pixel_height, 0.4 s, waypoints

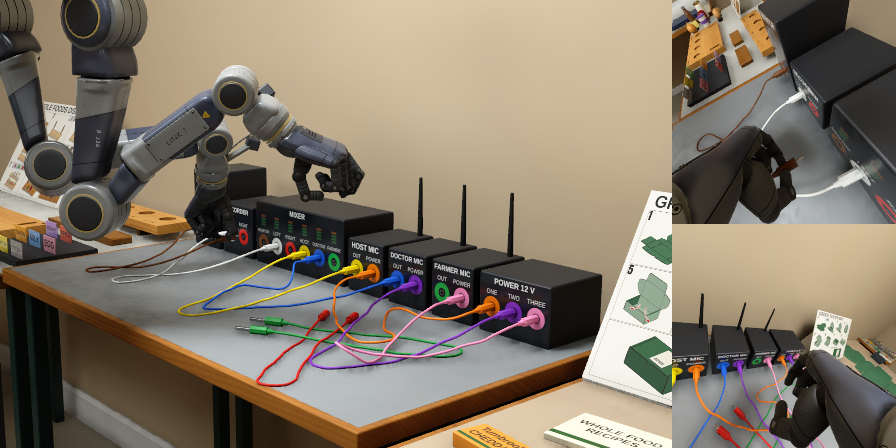R -6 292 1620, 16 97 18, 99 -15 -8, 12, tips 17 28 106, 17 66 107, 6 43 74, -10 40 66, -21 39 60. L -219 447 2010, 34 93 -9, 61 -30 -73, 0, tips 19 -36 106, 18 -57 108, 7 -45 63, -10 -42 56, -22 -42 51. Base. Camera 504, 0 20 98, 100 0 0

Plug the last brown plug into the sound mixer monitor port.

R332201211500500500501t500500500i500500500m500500500r500500499l499500499 L236247044501503499501t503475483i506524481m500500500r500501501l500500500
